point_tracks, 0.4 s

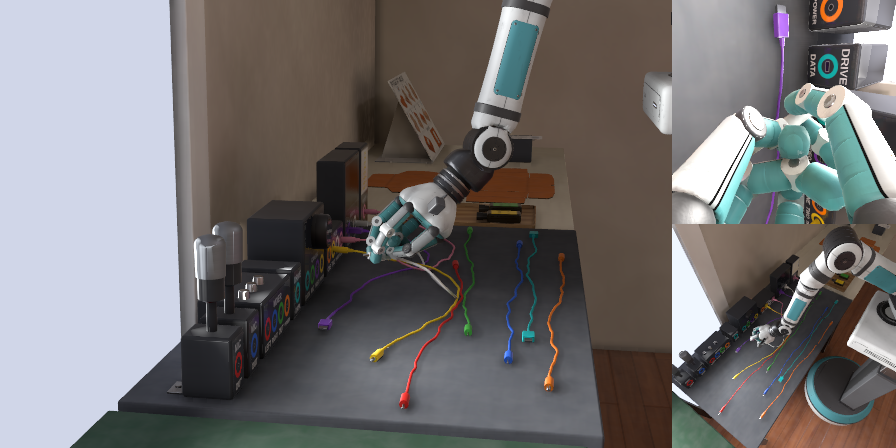R 76 57 1720, -69 73 1, -42 -40 82, 16, tips 0 13 126, 15 -6 146, 9 15 146, 14 -10 104, 22 8 81. Base. Camera 519, 0 -98 -21
0: (431.7, 204.8, 1.719)
1: (386.3, 262.8, 1.705)
2: (376.4, 253.5, 1.735)
3: (0.000, 0.013, 0.126)
4: (0.015, -0.006, 0.146)
5: (0.009, 0.015, 0.146)
6: (0.014, -0.010, 0.104)
7: (0.022, 0.008, 0.081)
base: (0.000, 0.000, 0.000)

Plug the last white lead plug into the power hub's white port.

0: (440.0, 174.6, 1.787)
1: (396.7, 231.6, 1.780)
2: (387.5, 221.0, 1.819)
3: (0.000, 0.028, 0.101)
4: (0.005, 0.012, 0.137)
5: (0.010, -0.007, 0.137)
6: (0.012, -0.017, 0.093)
7: (0.019, 0.006, 0.093)
